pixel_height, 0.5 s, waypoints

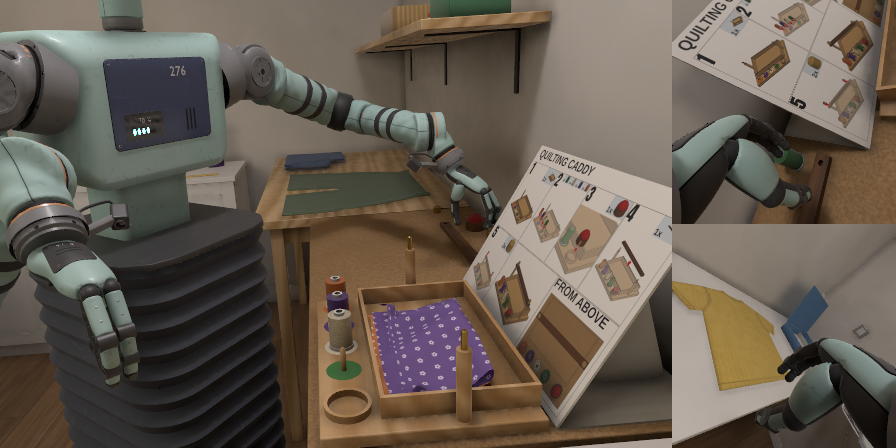R -206 229 394, 16 96 -20, 62 -26 -74, 45, tips 13 10 105, 18 68 105, 3 68 105. L 252 313 1003, 0 100 0, -85 0 53, 46, tips 12 -10 104, 18 -68 106, 3 -68 105. Base. Camera 424, -2 29 96, 100 7 0

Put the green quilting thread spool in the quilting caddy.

R112362195t500500500m500500500 L514232085500481500500t500500500i500501500m500501500 B500500500
